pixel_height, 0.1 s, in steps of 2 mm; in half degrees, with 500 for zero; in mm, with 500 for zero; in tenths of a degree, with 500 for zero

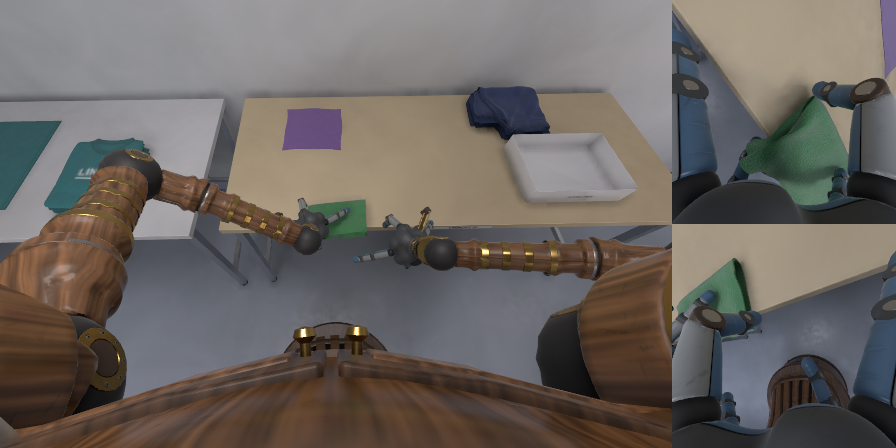R 193 849 384, -22 84 50, 39 55 -74, 91, tips 0 -55 179, 146 0 157, 0 55 179, -146 0 157. L -97 904 485, -6 78 62, -32 -60 73, 112, tips 0 66 179, 140 0 163, 0 -65 179, -146 0 158. Base. Camera 1704, 0 88 47, 100 0 0

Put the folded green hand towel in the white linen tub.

R391239428500500500499t500500500i501500500m500500500r500500500 L310222401500500500508t500505500i506500494m500495500r500500500 B500500500
